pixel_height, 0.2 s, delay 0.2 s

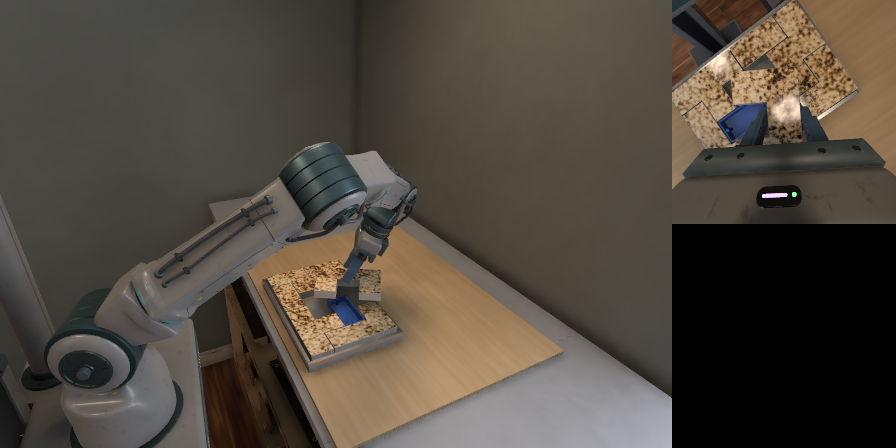R 30 533 808, -44 90 3, 9 1 100, 48. Base. Camera 628, 0 45 89, 100 0 0

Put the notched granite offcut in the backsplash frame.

R333274086499447501490 B500500500
